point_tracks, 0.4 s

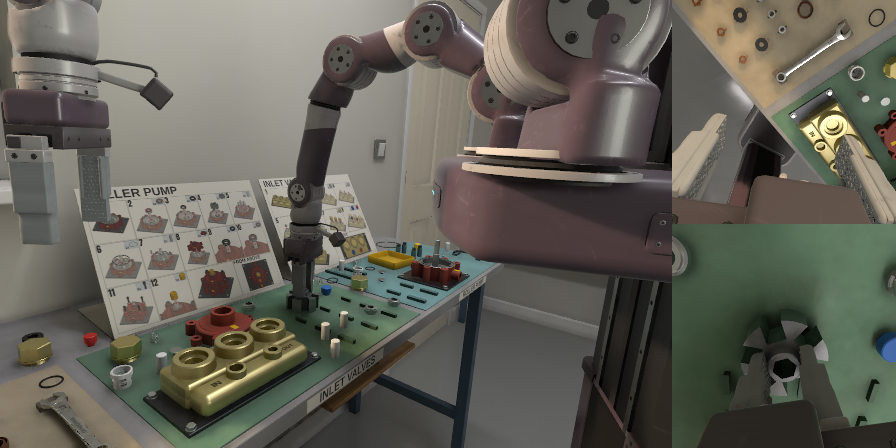R -75 147 920, -5 98 20, 39 -17 91, 28. L -272 -4 416, -5 98 20, -10 -20 97, 94. Base. Camera 378, 5 -98 -20
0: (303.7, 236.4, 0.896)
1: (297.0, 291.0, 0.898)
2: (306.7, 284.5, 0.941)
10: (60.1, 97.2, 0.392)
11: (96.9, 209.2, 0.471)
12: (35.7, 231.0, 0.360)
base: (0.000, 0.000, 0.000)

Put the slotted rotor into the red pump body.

0: (309.6, 208.1, 0.892)
1: (303.9, 262.4, 0.899)
2: (311.0, 258.2, 0.933)
10: (60.0, 97.3, 0.392)
11: (96.9, 209.2, 0.472)
12: (35.8, 231.1, 0.361)
